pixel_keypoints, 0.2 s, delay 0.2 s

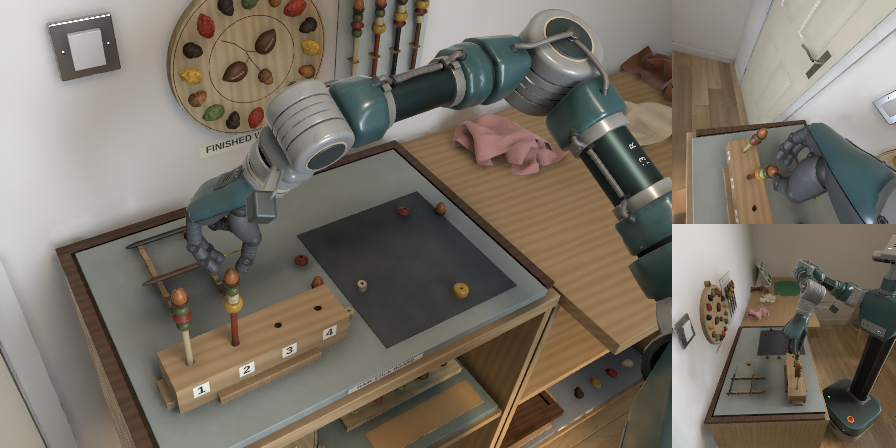R -129 45 779, 1 76 66, -97 -15 19, 18, tips 15 31 124, 23 64 125, 6 64 124, -10 40 65, -22 39 58. Base. Camera 785, 5 -74 -67

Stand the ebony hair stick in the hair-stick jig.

R368368578382499556359489558t500501500i500499500m500499500r500500501l500500501 B500500500
